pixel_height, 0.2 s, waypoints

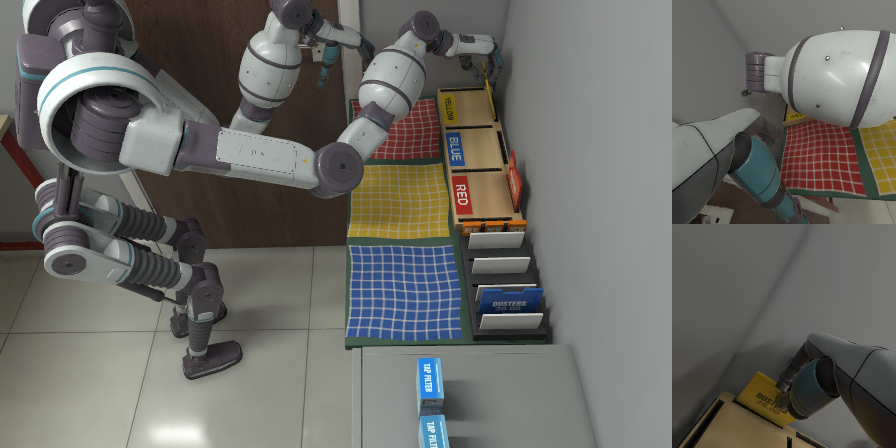R 334 987 1279, 38 92 -1, 92 -38 -3, 0, tips 21 46 153, 30 65 155, 5 66 155. L -46 923 1239, 0 100 0, -91 0 -41, 119, tips 21 14 152, 30 -130 154, 6 -130 154. Base. Camera 1125, -6 78 62, 100 8 0

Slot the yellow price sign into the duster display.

R486076136500500500500t501516495i500489496m501495498 L345074202
